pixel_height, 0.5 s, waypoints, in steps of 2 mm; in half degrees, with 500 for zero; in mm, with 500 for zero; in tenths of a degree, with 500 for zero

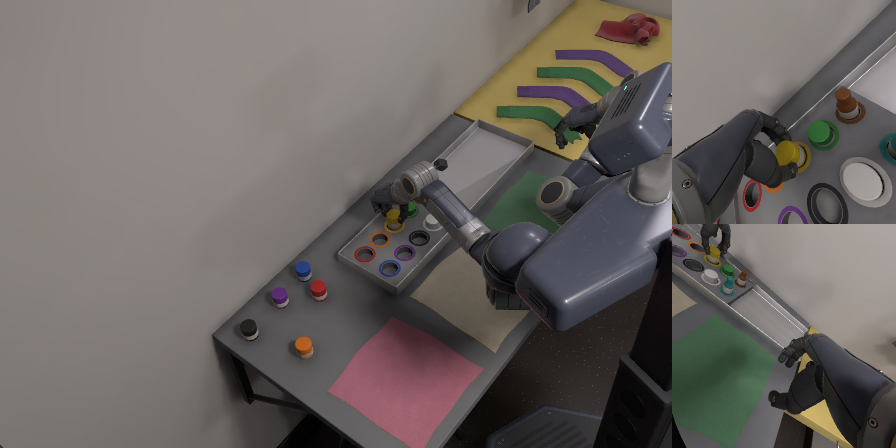R 470 1227 1377, 0 100 0, -79 0 62, 46, tips 15 16 124, 24 77 125, 7 77 125, -10 40 66, -22 39 59. L 7 1342 1300, 0 100 -1, 65 0 -76, 31, tips 15 -23 124, 24 -68 125, 6 -69 125, -10 -43 56, -22 -42 51. Base. Camera 2207, -8 72 69, 99 11 0

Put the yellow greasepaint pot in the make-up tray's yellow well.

R574146490500500500501t500499500i500500500r500500500l500500499 L393218426500500500486t500486497i499508498m500507498r500500500l501501500 B500500500
